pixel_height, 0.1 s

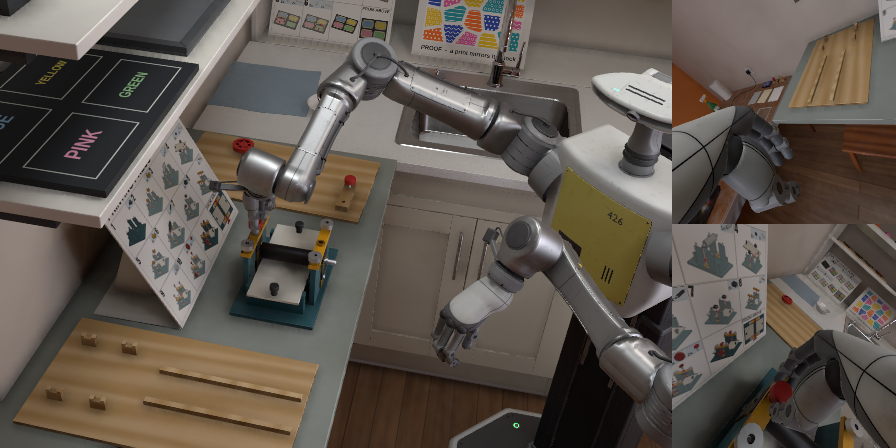R -107 1083 1432, 0 100 0, 1 0 100, 22, tips 16 32 134, 26 71 135, 6 69 134, -12 46 60. L 273 1052 1060, 0 100 1, 84 0 54, 30, tips 15 -28 134, 25 -74 135, 7 -73 135, -11 -74 131. Base. Camera 1235, 4 60 80, 100 -6 0

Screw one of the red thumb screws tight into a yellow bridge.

R254222152501503499486t500503500i500498500m500498500 L455345183500500500499t500500500i499499500m500501500r500500500 B500500500
